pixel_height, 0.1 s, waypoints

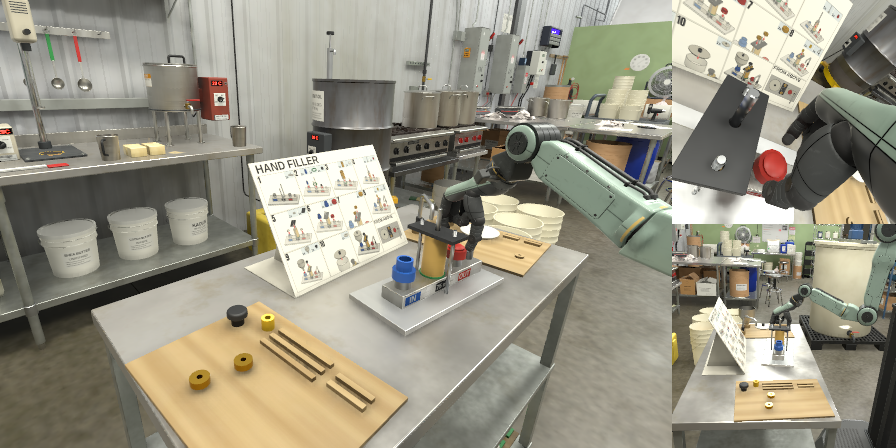R 283 326 788, -1 100 0, -42 0 91, 37, tips 19 17 148, 19 94 150, 8 52 89, -13 48 79. Base. Camera 437, 1 36 93, 100 -3 0

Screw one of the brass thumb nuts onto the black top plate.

R457236112500501500499t501501500i500499500m500500500r500500500 B500500501
